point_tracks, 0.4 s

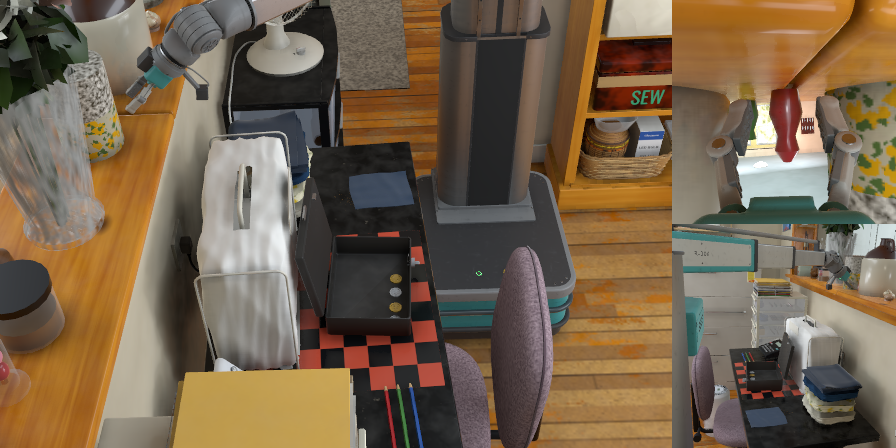R -388 -235 1635, -70 60 38, 17 66 -73, 42. Camera 1431, -5 -73 -68
0: (170.6, 56.4, 1.589)
1: (130.9, 90.1, 1.657)
2: (130.7, 108.1, 1.612)

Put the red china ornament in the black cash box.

0: (146.6, 59.5, 1.585)
1: (107.7, 93.1, 1.654)
2: (106.9, 111.3, 1.609)
